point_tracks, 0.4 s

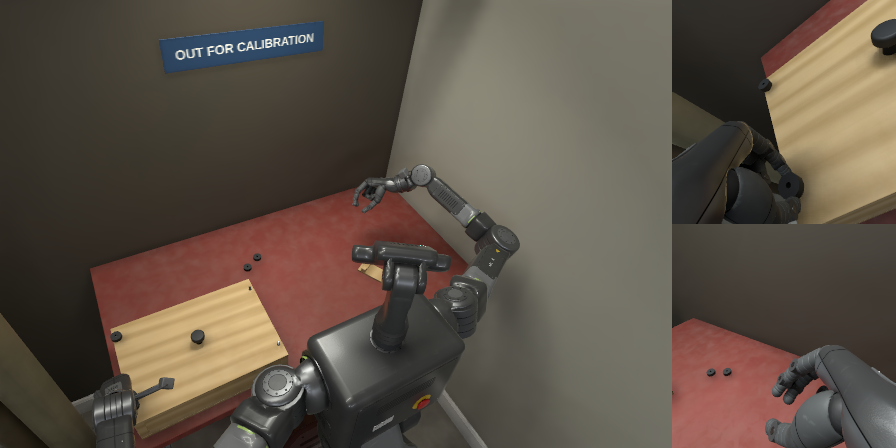R 82 -59 1416, -57 79 21, -68 -60 41, 22, tips 15 28 125, 24 66 125, 6 66 126, -10 41 66, -21 39 60. L -486 428 1028, -9 71 70, 56 61 -55, 11, tips 13 -28 124, 16 -63 125, 7 -45 69, -10 -42 62, -22 -41 55. Base. Camera 2026, 9 -71 -69
0: (382.0, 175.0, 1.390)
1: (364.7, 208.7, 1.407)
2: (355.6, 201.1, 1.424)
3: (0.015, 0.028, 0.125)
4: (0.024, 0.066, 0.125)
5: (0.006, 0.066, 0.126)
6: (-0.010, 0.041, 0.066)
7: (-0.021, 0.039, 0.060)
10: (117.2, 380.3, 0.944)
11: (132.7, 408.8, 1.020)
12: (128.8, 397.7, 1.037)
13: (0.013, -0.028, 0.124)
14: (0.016, -0.063, 0.125)
15: (0.007, -0.045, 0.069)
16: (-0.010, -0.042, 0.062)
17: (-0.022, -0.041, 0.055)
base: (0.000, 0.000, 0.000)

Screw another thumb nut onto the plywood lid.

0: (382.0, 175.0, 1.390)
1: (364.7, 208.7, 1.407)
2: (355.6, 201.2, 1.424)
3: (0.015, 0.028, 0.124)
4: (0.024, 0.065, 0.125)
5: (0.006, 0.066, 0.125)
6: (-0.010, 0.040, 0.065)
7: (-0.021, 0.039, 0.059)
10: (117.1, 380.4, 0.944)
11: (131.9, 406.9, 1.023)
12: (129.3, 399.8, 1.034)
13: (0.009, -0.045, 0.121)
14: (0.022, -0.048, 0.121)
15: (0.007, -0.045, 0.068)
17: (-0.022, -0.041, 0.056)
